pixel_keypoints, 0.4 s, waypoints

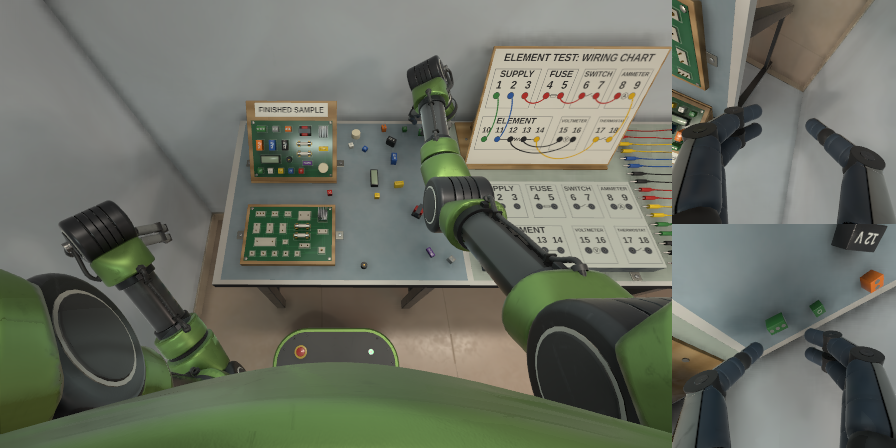R 273 -308 947, -1 0 100, -90 -43 -1, 45, tips 0 -32 145, 12 30 146, -12 31 146. L -419 38 700, 3 0 100, -93 37 2, 48, tips 0 33 145, 12 -32 147, -12 -32 147. Base. Head 0 65. Camera 741, 0 -42 -91

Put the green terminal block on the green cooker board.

R602325504599354503579340503t500499500i500500500m500499500 L274529500300532500327515500t500500500i500500500m500500500 B500499500
